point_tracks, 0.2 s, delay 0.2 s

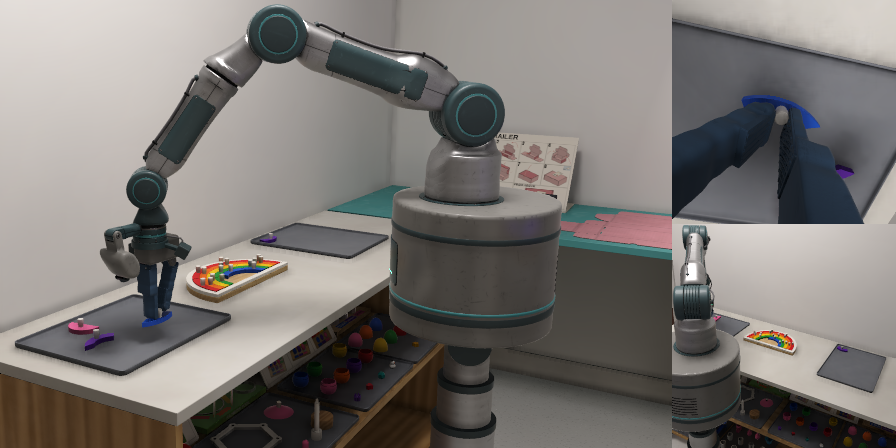R -362 172 1477, -1 97 22, -53 18 -83, 10. Base. Camera 1332, 2 -97 -23
0: (149.5, 251.4, 1.450)
1: (157.6, 308.0, 1.490)
2: (146.4, 312.2, 1.465)
base: (0.000, 0.000, 0.000)

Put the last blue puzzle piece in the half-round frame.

0: (149.5, 248.1, 1.450)
1: (157.4, 304.9, 1.489)
2: (147.1, 308.8, 1.466)
